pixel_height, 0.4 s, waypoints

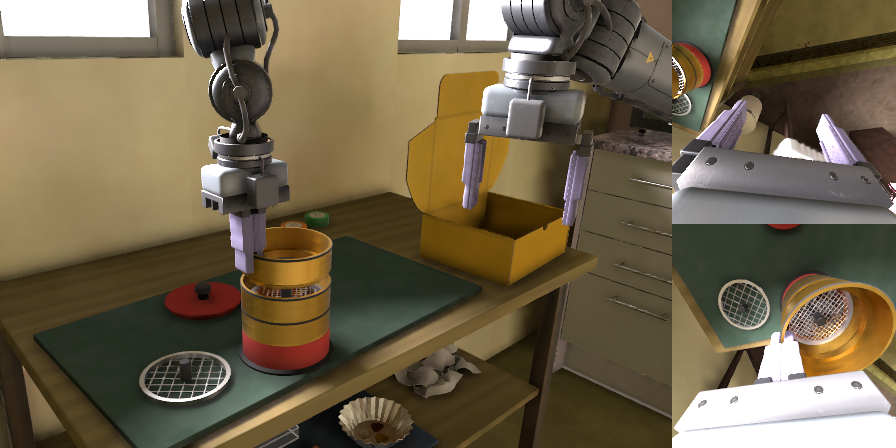R -99 285 675, 3 100 -3, 75 0 66, 4. L 205 180 606, 0 100 0, 89 0 -45, 94. Camera 444, 1 33 94, 100 -3 0

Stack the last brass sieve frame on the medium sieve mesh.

R249270145500500500496 L518202265500500500500
